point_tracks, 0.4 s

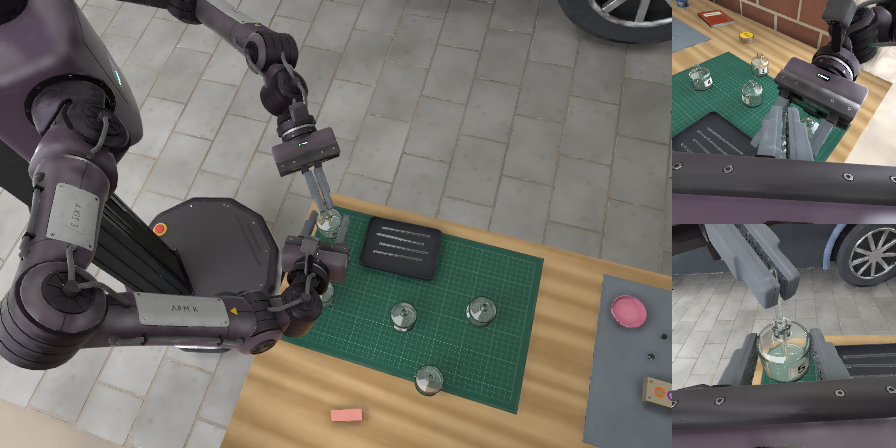R -13 -6 951, 23 -68 70, 97 16 -17, 49. L -20 -35 893, 35 94 -5, -94 34 -6, 4. Camera 971, -9 -41 -91
0: (310.9, 268.1, 0.868)
1: (310.1, 216.9, 0.957)
2: (346.5, 223.1, 0.945)
10: (300.1, 138.7, 0.899)
11: (317.3, 205.3, 0.892)
12: (330.2, 200.7, 0.894)

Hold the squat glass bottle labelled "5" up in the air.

0: (311.0, 268.1, 0.868)
1: (312.8, 217.4, 0.956)
2: (343.9, 222.6, 0.946)
10: (300.0, 139.0, 0.900)
11: (309.5, 208.3, 0.893)
12: (337.6, 198.2, 0.896)
